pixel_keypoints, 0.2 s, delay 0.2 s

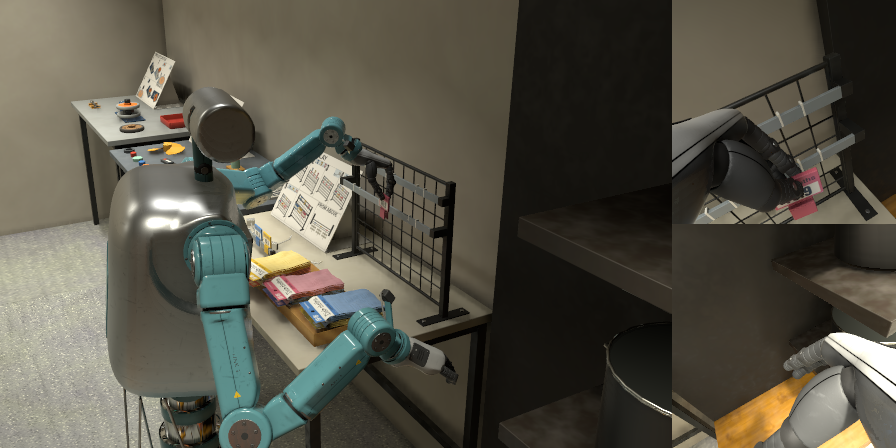R 176 282 1471, 5 35 94, 93 33 -18, 96, tips 15 -12 123, 21 106 124, 4 106 125. L 132 -79 1985, 22 98 3, -89 21 -40, 0, tips 15 -39 124, 22 -53 126, 4 -55 125. Base. Camera 1005, 0 -93 -37

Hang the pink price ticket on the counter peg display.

R589690500559691500613722500 L559345481567411482571410480t503485494i499511496m500504498 B500500500
